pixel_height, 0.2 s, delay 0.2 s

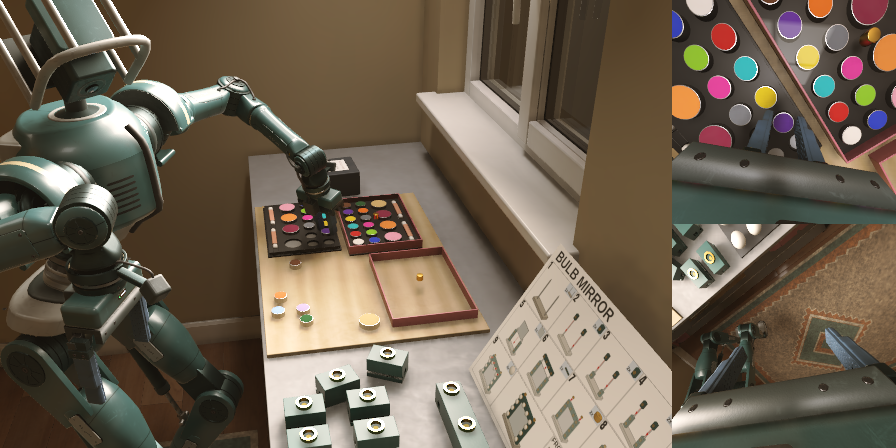R -294 559 681, 0 100 0, -21 0 -98, 110. L -50 837 1531, 15 97 20, 79 1 -62, 31. Base. Camera 878, -2 48 88, 100 3 0

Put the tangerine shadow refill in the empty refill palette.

L326223052500500500512 B500500500
